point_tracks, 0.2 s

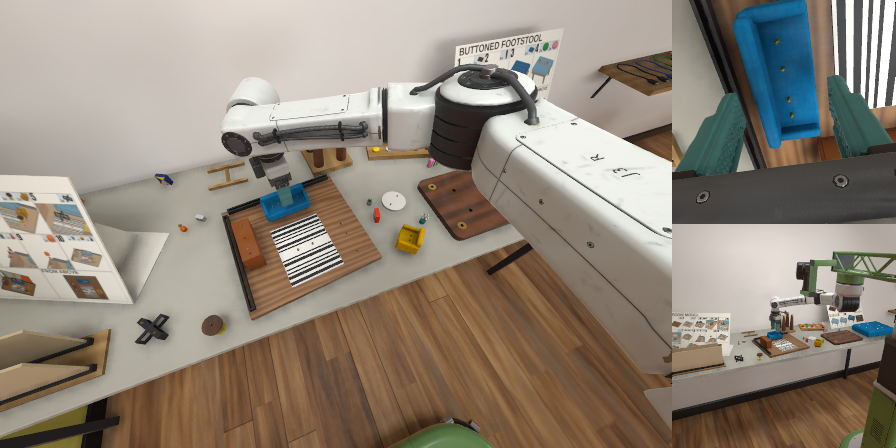R -140 -87 597, 1 53 85, 45 76 -48, 66. Base. Head -20 57. Camera 558, 0 -54 -84
0: (269.0, 152.5, 0.496)
1: (275.2, 178.2, 0.618)
2: (286.3, 201.1, 0.577)
base: (0.000, 0.000, 0.000)
head: (-0.350, 1.002)

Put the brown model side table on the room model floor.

0: (263.8, 155.5, 0.483)
1: (271.8, 182.3, 0.603)
2: (281.5, 203.5, 0.566)
